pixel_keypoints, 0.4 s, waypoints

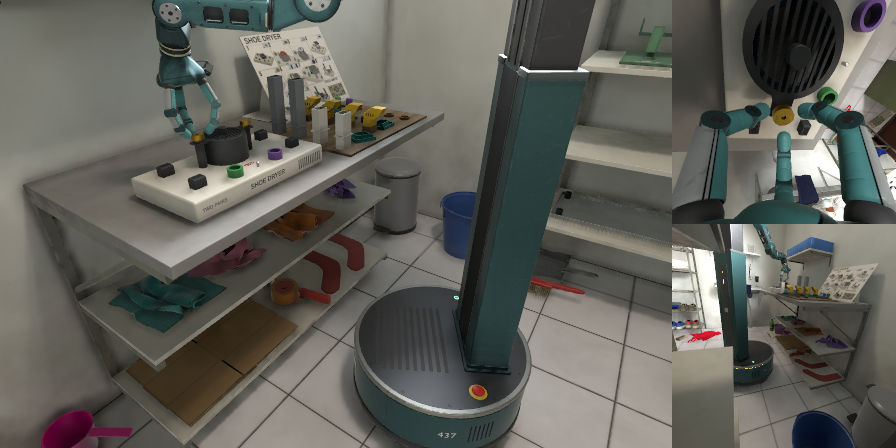R -306 -206 888, 16 93 34, 59 19 -78, 39, tips 0 -28 153, 24 14 152, -24 14 153. Base. Camera 1199, -2 -86 -50

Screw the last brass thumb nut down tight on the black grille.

R337273484348361483370355520t500500500i500500500m500500500
